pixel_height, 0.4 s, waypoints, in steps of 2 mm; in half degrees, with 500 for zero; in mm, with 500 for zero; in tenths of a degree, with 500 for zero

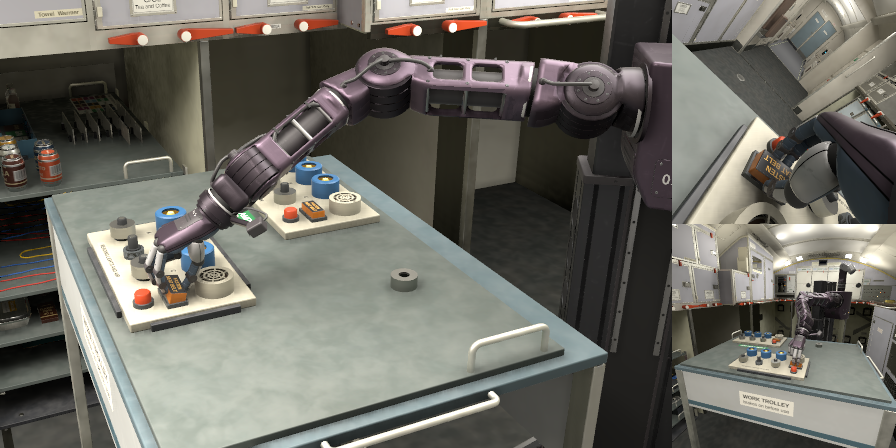R -238 584 1087, -20 98 3, -91 -17 -37, 19, tips 13 21 105, 21 52 106, 5 53 105, -8 36 47, -18 35 43. Base. Camera 1438, 0 41 91, 100 0 0

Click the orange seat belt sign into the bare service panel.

R170285426498500478485t502519494i498489496m500491497r500499500l500500500 B500500500
